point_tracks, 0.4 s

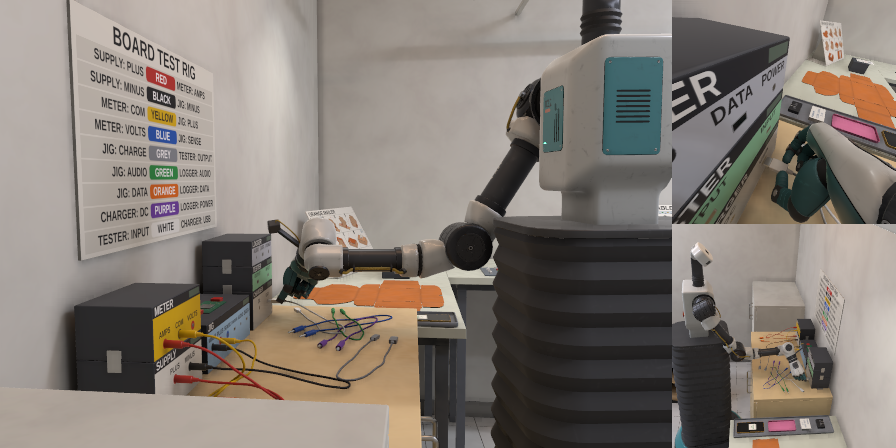R -133 186 1334, -47 88 10, 7 -8 99, 4, tips 18 33 106, 18 59 108, 7 45 63, -10 43 56, -22 42 51. Base. Camera 1198, -1 -100 -8
0: (302.1, 257.6, 1.322)
1: (277.9, 303.0, 1.322)
2: (279.7, 300.8, 1.346)
3: (0.018, 0.033, 0.106)
4: (0.018, 0.059, 0.108)
5: (0.007, 0.045, 0.063)
6: (-0.010, 0.043, 0.056)
7: (-0.022, 0.042, 0.051)
base: (0.000, 0.000, 0.000)

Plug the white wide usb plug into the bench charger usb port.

0: (300.3, 257.6, 1.323)
1: (276.3, 302.8, 1.325)
2: (277.7, 301.0, 1.345)
3: (0.019, 0.040, 0.102)
4: (0.020, 0.050, 0.103)
5: (0.007, 0.045, 0.064)
6: (-0.010, 0.042, 0.057)
7: (-0.021, 0.041, 0.052)
